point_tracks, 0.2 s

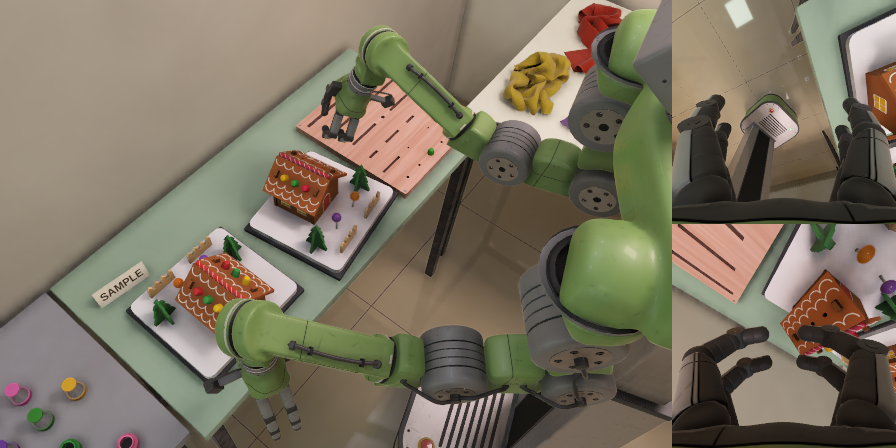R -11 -220 1259, -40 39 83, 4 91 -41, 28, tips 18 -22 130, 18 22 131, -18 21 130, -18 -22 130. L -114 283 974, 0 56 83, -43 -75 51, 126, tips 18 74 147, 18 -74 147, -18 -74 147, -18 74 147. Base. Camera 1100, 0 -56 -83
0: (352.9, 92.1, 1.160)
1: (329.6, 114.9, 1.269)
2: (330.3, 132.9, 1.250)
3: (0.018, -0.022, 0.130)
4: (0.018, 0.022, 0.131)
5: (-0.018, 0.021, 0.130)
6: (-0.018, -0.022, 0.130)
10: (260.7, 363.0, 0.875)
11: (253.2, 351.1, 1.011)
12: (284.7, 427.6, 0.937)
13: (0.018, 0.074, 0.147)
14: (0.018, -0.074, 0.147)
15: (-0.018, -0.074, 0.147)
16: (-0.018, 0.074, 0.147)
base: (0.000, 0.000, 0.000)

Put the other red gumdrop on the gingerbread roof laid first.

0: (376.7, 82.4, 1.206)
1: (351.5, 107.0, 1.313)
2: (352.8, 123.8, 1.292)
5: (-0.018, 0.022, 0.130)
10: (261.0, 362.9, 0.874)
11: (253.4, 351.2, 1.011)
12: (284.8, 427.6, 0.937)
